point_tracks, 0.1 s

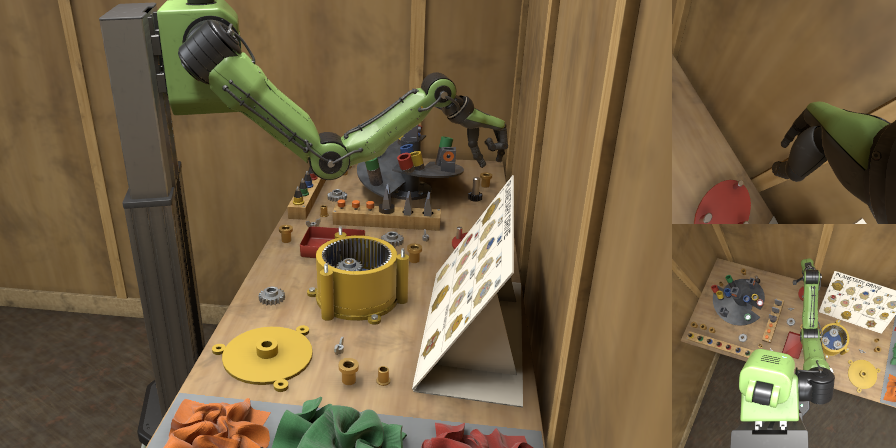R 365 -153 1533, 22 91 34, 95 -28 15, 15, tips 14 26 124, 15 68 125, 7 44 74, -10 40 66. Base. Camera 782, -2 -90 -44
0: (482.3, 108.8, 1.492)
1: (482.9, 160.1, 1.531)
2: (496.2, 156.2, 1.536)
3: (0.014, 0.026, 0.124)
4: (0.015, 0.068, 0.125)
5: (0.007, 0.044, 0.074)
6: (-0.010, 0.040, 0.066)
base: (0.000, 0.000, 0.000)

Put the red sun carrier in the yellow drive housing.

0: (481.7, 131.0, 1.509)
1: (482.2, 181.2, 1.548)
2: (495.5, 177.3, 1.553)
3: (0.015, 0.026, 0.124)
